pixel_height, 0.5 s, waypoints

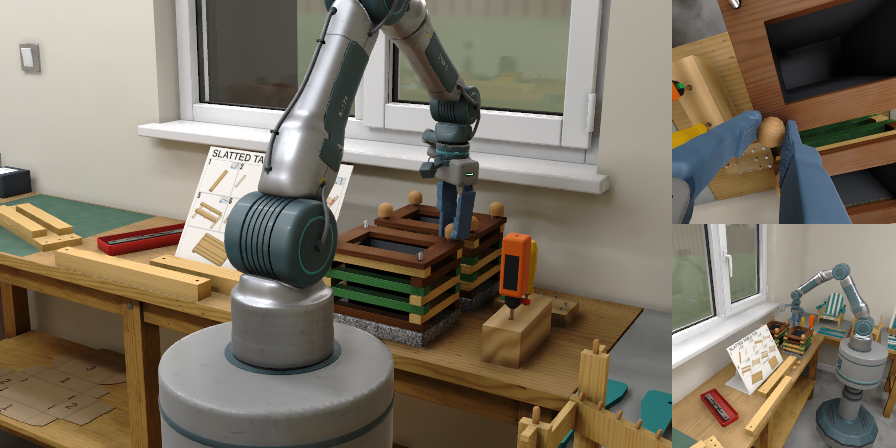R 222 461 1630, -1 100 0, -44 0 90, 29. Base. Camera 647, 0 27 96, 100 0 0

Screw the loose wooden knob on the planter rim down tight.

R456230186498633499490 B500500500
